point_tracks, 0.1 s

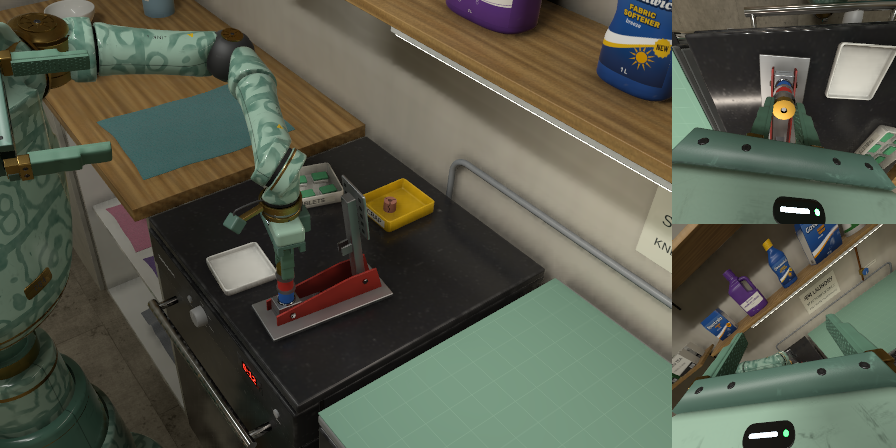R -249 -119 721, 92 -18 35, 33 84 -44, 110. L -89 72 1246, 0 77 64, -33 -61 72, 28. Base. Camera 973, 1 -78 -63
0: (-45.7, 119.3, 0.678)
1: (75.4, 56.4, 0.749)
2: (98.9, 155.6, 0.692)
10: (280.2, 210.5, 1.169)
11: (279.6, 255.5, 1.264)
12: (287.4, 273.5, 1.229)
base: (0.000, 0.000, 0.000)

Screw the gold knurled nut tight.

0: (-46.0, 119.1, 0.678)
1: (75.1, 56.2, 0.749)
2: (98.6, 155.4, 0.692)
10: (280.4, 211.1, 1.169)
11: (284.3, 260.9, 1.254)
12: (282.1, 268.8, 1.238)
